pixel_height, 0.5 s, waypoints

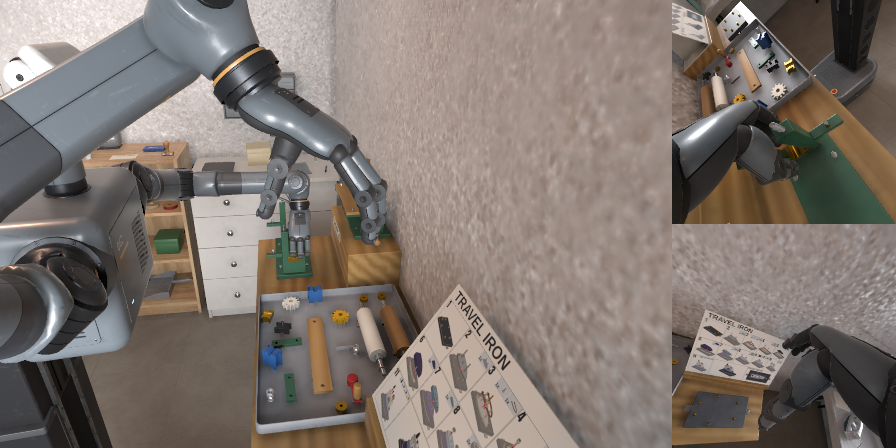R -18 186 405, 0 100 0, 98 0 -21, 96, tips 17 -13 122, 29 106 123, 6 107 125, -18 107 121. L -126 672 1188, -6 96 29, -16 -29 94, 32, tips 17 -22 123, 26 -70 124, 6 -71 124, -15 -71 121. Base. Camera 775, 0 44 90, 100 -1 0

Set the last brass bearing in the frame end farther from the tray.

R317212589t500500500r500500500 L293215222478499496502t500501500i500498500m500499500r500499500
